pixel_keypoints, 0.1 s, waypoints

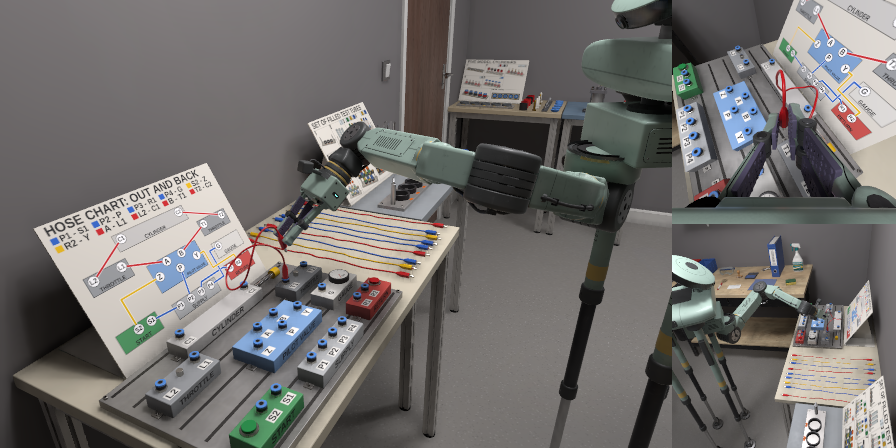R -98 23 979, -62 78 -10, -54 -32 78, 11. Base. Camera 579, -3 -92 -40

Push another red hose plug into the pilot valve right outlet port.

R506497438455552453453544448 B500500500
